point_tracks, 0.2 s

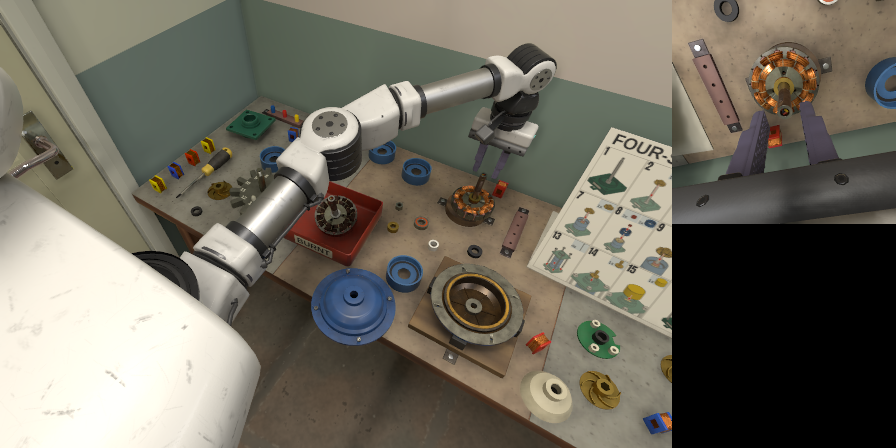R 324 -119 812, -1 64 77, -84 -42 34, 30. Base. Camera 1499, -1 -63 -77
0: (505.8, 120.1, 0.719)
1: (497.5, 171.8, 0.804)
2: (474.6, 163.0, 0.821)
base: (0.000, 0.000, 0.000)

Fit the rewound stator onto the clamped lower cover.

0: (500.3, 133.2, 0.743)
1: (492.8, 182.1, 0.827)
2: (470.7, 173.4, 0.845)
